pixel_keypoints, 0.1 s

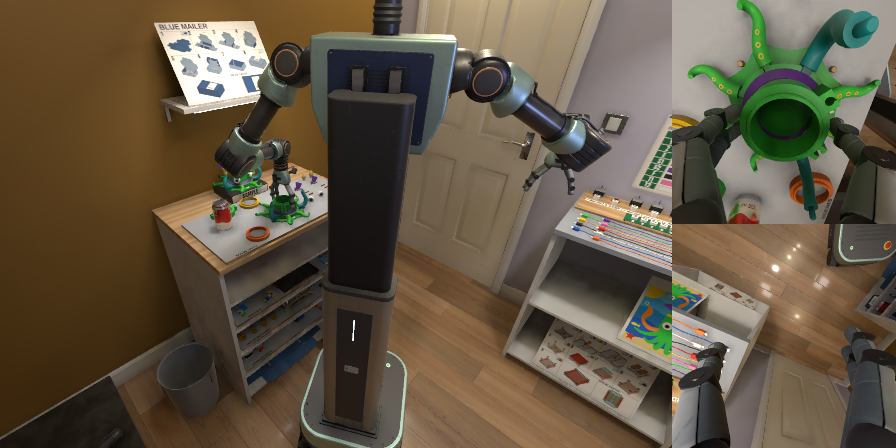R 774 -129 1232, -1 84 54, -97 -14 20, 126, tips 0 -75 146, 12 74 147, -12 74 147. L -224 -99 1445, -1 84 54, 72 38 -58, 95, tips 0 58 145, 12 -53 146, -12 -54 147. Base. Camera 1625, 1 -84 -54

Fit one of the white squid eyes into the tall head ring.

R722399500732449500688442500 L445425500457472497438456503t500500500i500497500m500497500 B500500500
